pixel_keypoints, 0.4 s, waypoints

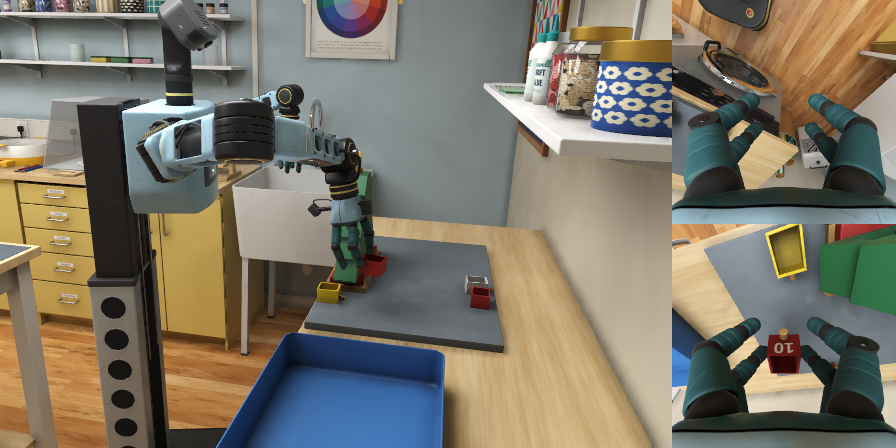R 44 71 1149, 19 96 21, 41 -27 87, 47, tips 18 -32 131, 19 32 131, -19 26 133, -19 -26 133. L -147 -183 1708, -3 95 30, -37 -29 88, 50, tips 19 33 131, 19 -33 131, -19 -33 131, -19 33 131. Base. Camera 1417, 2 -95 -30

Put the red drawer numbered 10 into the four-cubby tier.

R448447606461524605469511603t500500500i500501500m500487497r500513497 L453356500451410498456416503t500500500i500500500m500500500r500500500 B500500500
